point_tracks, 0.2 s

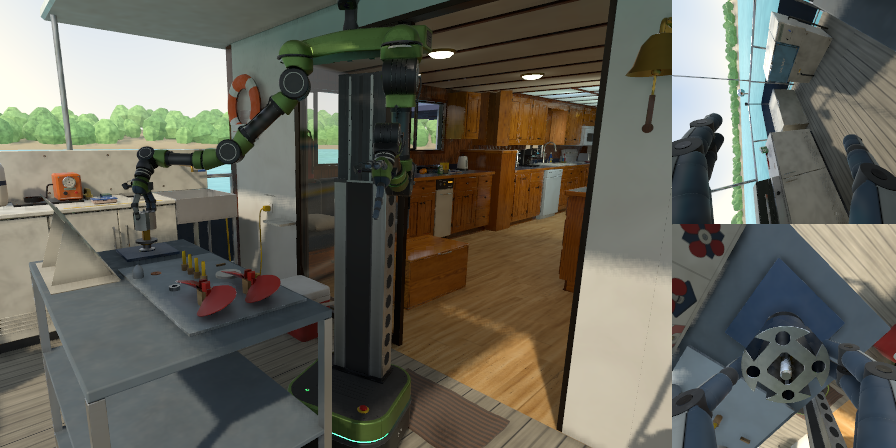R -783 -40 1661, -1 98 20, 8 -20 98, 76, tips 0 -46 145, 12 47 146, -12 47 147. L 103 -89 1082, -26 53 -80, 10 84 53, 126, tips 0 75 145, 12 -74 147, -12 -74 147. Base. Camera 456, 0 -98 -20
0: (140.6, 183.9, 1.637)
1: (136.6, 215.5, 1.615)
2: (149.4, 211.3, 1.708)
3: (0.000, -0.046, 0.145)
4: (0.012, 0.047, 0.146)
5: (-0.012, 0.047, 0.147)
10: (381.5, 170.2, 1.178)
11: (375.2, 213.1, 1.120)
12: (372.3, 164.4, 1.043)
13: (0.000, 0.075, 0.145)
14: (0.012, -0.074, 0.147)
15: (-0.012, -0.074, 0.147)
base: (0.000, 0.000, 0.000)

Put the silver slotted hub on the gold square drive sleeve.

0: (140.8, 185.2, 1.638)
1: (137.8, 216.3, 1.623)
2: (148.6, 212.7, 1.702)
3: (0.000, -0.018, 0.140)
4: (0.012, 0.023, 0.144)
5: (-0.012, 0.023, 0.144)
10: (381.7, 170.2, 1.178)
11: (375.3, 213.1, 1.120)
12: (372.5, 164.4, 1.043)
